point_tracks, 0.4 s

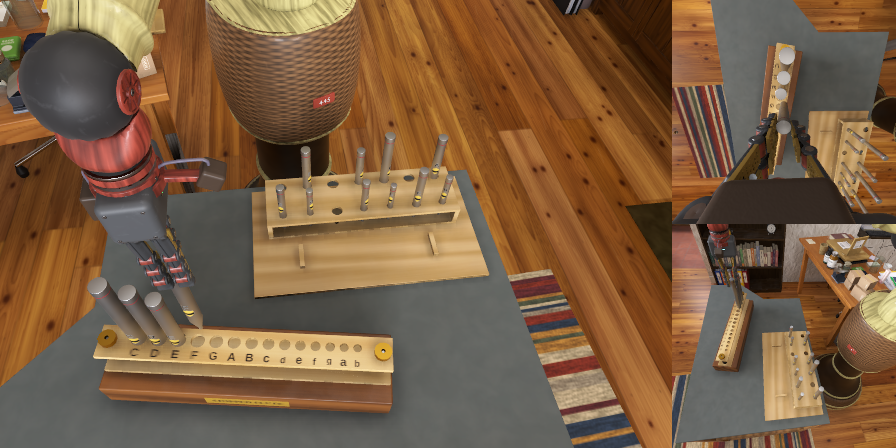R -203 53 602, -2 58 82, -16 -81 57, 20. Camera 860, 2 -59 -81
0: (143.1, 207.4, 0.503)
1: (172.4, 279.0, 0.590)
2: (173.3, 251.4, 0.613)

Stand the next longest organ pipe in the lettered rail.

0: (137.5, 220.5, 0.506)
1: (167.1, 283.7, 0.597)
2: (167.7, 269.7, 0.609)
